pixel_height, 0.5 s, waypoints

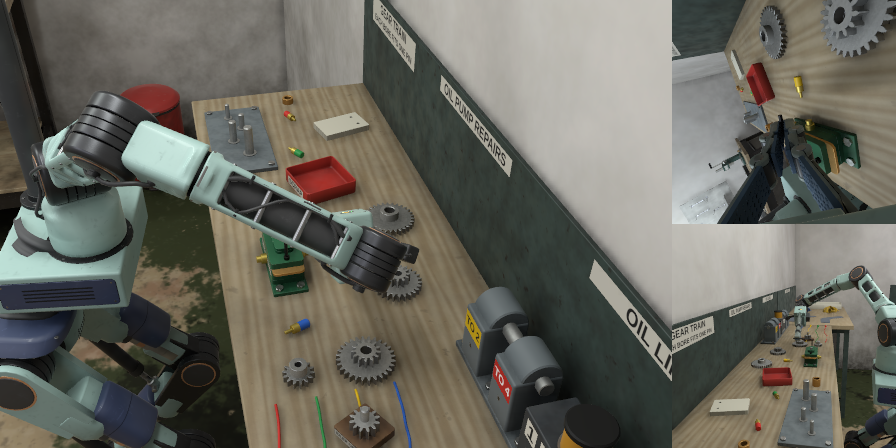R -11 711 933, -20 50 84, 12 87 -48, 4. Base. Camera 814, 0 60 80, 100 0 0

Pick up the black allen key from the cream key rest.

R330234100500500500496 B500500500
